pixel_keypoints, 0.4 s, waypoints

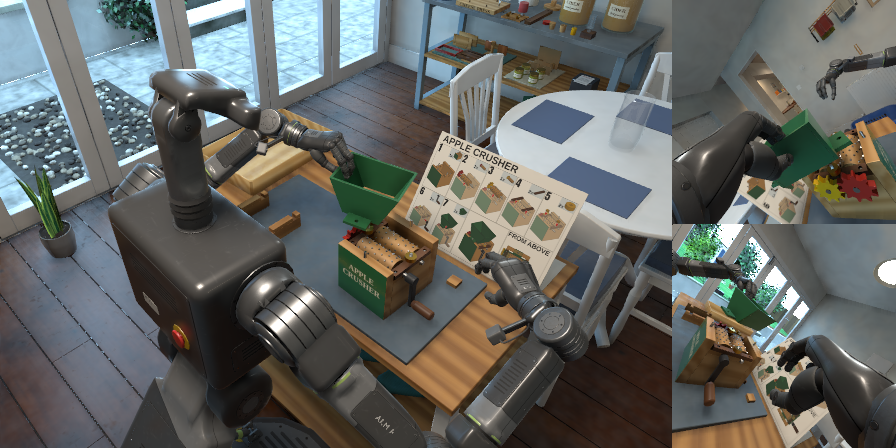R 305 119 1090, -16 18 97, -19 -97 15, 36, tips 15 21 124, 24 73 125, 7 72 125, -10 40 66, -21 39 59. L 21 -123 1310, 60 76 26, -67 29 69, 0, tips 15 -40 123, 24 -54 125, 6 -53 126, -10 -43 56, -22 -41 51. Base. Camera 1035, 0 -76 -65

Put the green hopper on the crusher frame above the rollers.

R677578500653608500645564500t501501500i500500500m500500500l501500499 L503379482525447474531442467t507458473i494524487m498524485r500501500l501501501 B500500500
